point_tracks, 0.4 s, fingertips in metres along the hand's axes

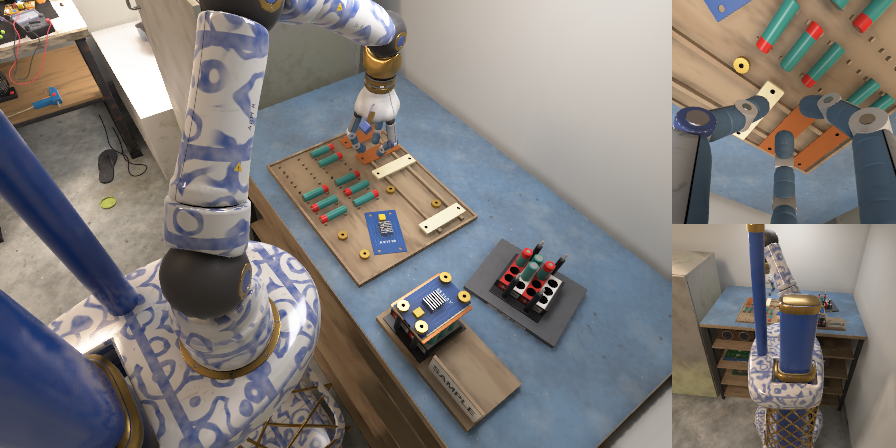R 81 -174 924, -2 62 78, -66 -59 46, 30, tips 0 -23 147, 20 12 147, -20 12 147. Base. Camera 1597, 2 -61 -79
0: (377.1, 97.7, 0.830)
1: (379.9, 150.0, 0.912)
2: (364.1, 138.6, 0.935)
3 thumb: (0.000, -0.023, 0.147)
4 index: (0.020, 0.012, 0.147)
5 middle: (-0.020, 0.012, 0.147)
base: (0.000, 0.000, 0.000)

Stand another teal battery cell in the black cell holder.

0: (338.5, 78.4, 0.870)
1: (343.6, 130.5, 0.953)
2: (330.6, 119.2, 0.977)
3 thumb: (0.000, -0.022, 0.147)
4 index: (0.019, 0.011, 0.147)
5 middle: (-0.019, 0.012, 0.147)
